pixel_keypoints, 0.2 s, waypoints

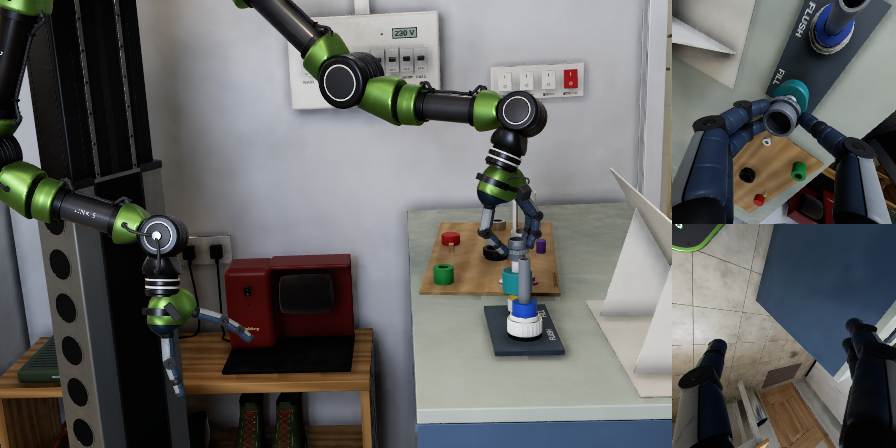R -216 240 1572, 60 78 17, 75 -62 23, 126, tips 0 -75 146, 12 74 147, -12 74 147. L 325 36 1637, 28 91 31, -91 35 -21, 30, tips 0 24 145, 12 -23 146, -12 -23 146. Base. Camera 1500, -5 -97 -26

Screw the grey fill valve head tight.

R333624500344744500408662500t500500500i500500500m500500500 L661433512667530509685524494t500486495i500511497m500512496 B500500500
